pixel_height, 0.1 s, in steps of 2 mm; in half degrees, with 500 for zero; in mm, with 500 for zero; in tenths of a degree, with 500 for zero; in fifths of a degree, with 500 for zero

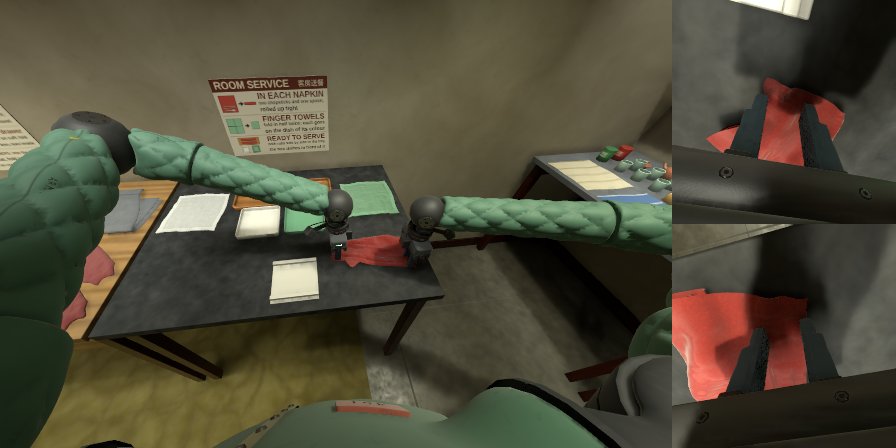R 238 611 428, 0 100 0, 12 0 -99, 30. L 2 611 454, 0 100 0, -11 0 99, 30. Base. Head -7 46. Camera 1438, 0 72 69, 100 0 0

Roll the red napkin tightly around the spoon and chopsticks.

R407257413500500500500 L336250414500500500500 B500500500 E500500
